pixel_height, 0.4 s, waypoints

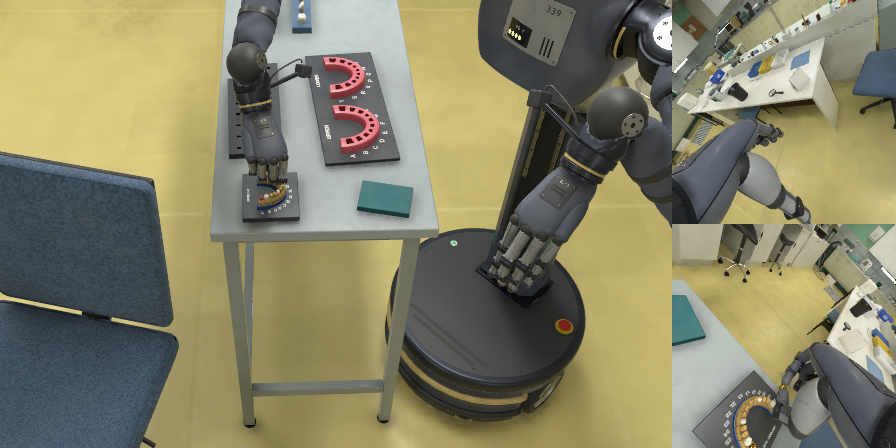R -82 1082 1067, 1 100 0, 33 0 -94, 0, tips 18 36 107, 18 56 108, 6 43 70, -9 40 63, -21 40 57. L 287 844 701, 0 100 0, 73 0 69, 96, tips 15 12 123, 21 -106 124, 4 -106 125, -13 -107 122, -28 -104 102. Base. Camera 1178, 2 75 66, 100 -3 0

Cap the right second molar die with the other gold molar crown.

R258190062500518501501t500501500i500498499m500500500r500500500l500500500 L523250334 B500500500
